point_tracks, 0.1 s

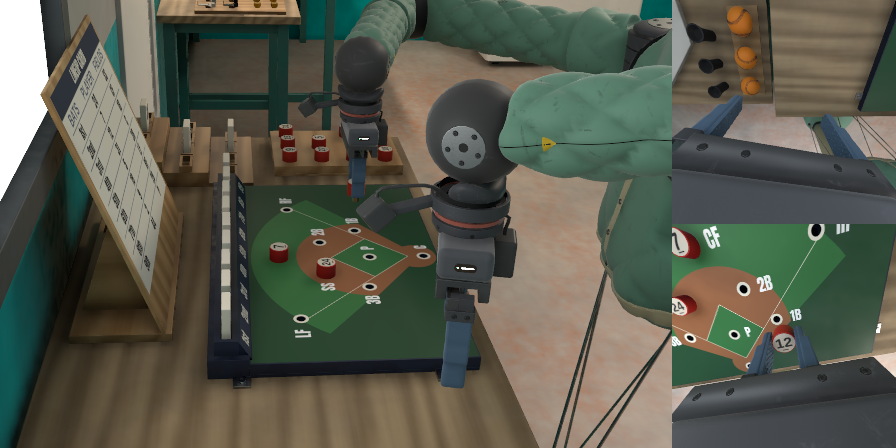R 34 -64 1491, -4 89 46, -11 -46 88, 28. L 113 107 851, -3 89 46, 13 -45 88, 110. Base. Camera 1538, 4 -89 -45
0: (358.6, 116.8, 1.437)
1: (357.1, 190.8, 1.470)
2: (353.3, 178.6, 1.513)
10: (466.2, 223.2, 0.796)
11: (454.2, 299.5, 0.908)
12: (452.4, 376.2, 0.793)
base: (0.000, 0.000, 0.000)

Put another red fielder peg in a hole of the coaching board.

0: (359.2, 122.6, 1.428)
1: (356.5, 193.4, 1.473)
2: (354.8, 188.0, 1.492)
10: (466.5, 222.7, 0.796)
11: (454.4, 299.2, 0.908)
12: (452.6, 375.7, 0.793)
